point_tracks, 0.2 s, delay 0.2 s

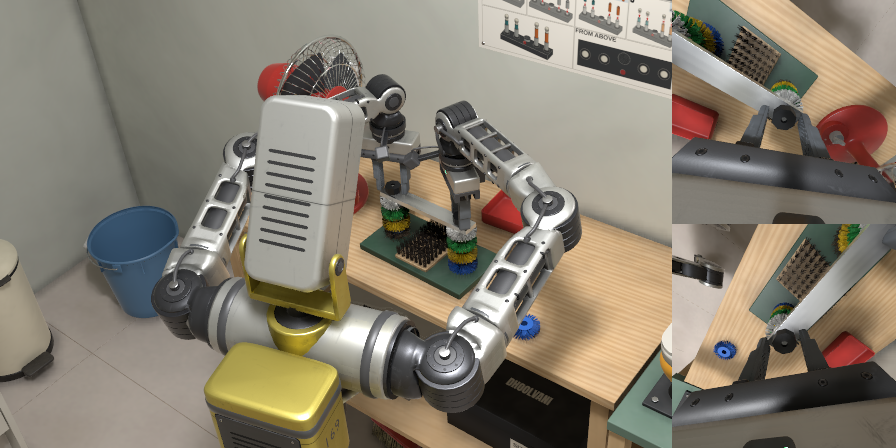R 235 -16 1761, 11 78 61, -16 -59 79, 42. L 113 -78 1863, 11 78 62, -92 -16 37, 42. Base. Camera 1247, -11 -78 -62
0: (457.6, 162.1, 1.688)
1: (464.2, 224.1, 1.737)
2: (455.5, 205.0, 1.786)
10: (387.6, 133.5, 1.789)
11: (377.5, 181.7, 1.874)
12: (406.5, 186.3, 1.852)
base: (0.000, 0.000, 0.000)

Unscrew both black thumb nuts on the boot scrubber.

0: (458.0, 162.4, 1.687)
1: (449.5, 222.7, 1.745)
2: (470.0, 206.3, 1.777)
10: (387.6, 134.0, 1.788)
11: (387.8, 175.7, 1.887)
12: (396.5, 192.9, 1.839)
